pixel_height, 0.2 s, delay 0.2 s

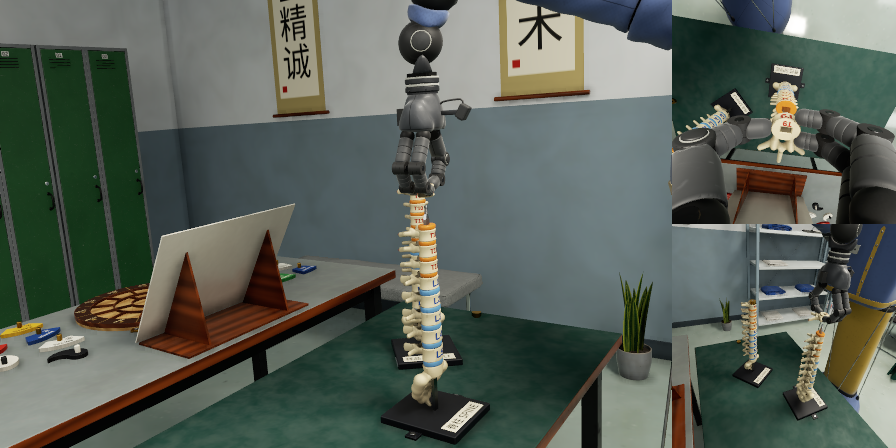R 153 156 1111, -1 100 1, -54 0 -84, 25, tips 0 -25 158, 15 22 160, -15 23 160. Base. Camera 596, -1 18 98, 100 7 0

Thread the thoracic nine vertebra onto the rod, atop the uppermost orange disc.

R426194436500500501485t500503499i500496499m500496499 B500500500
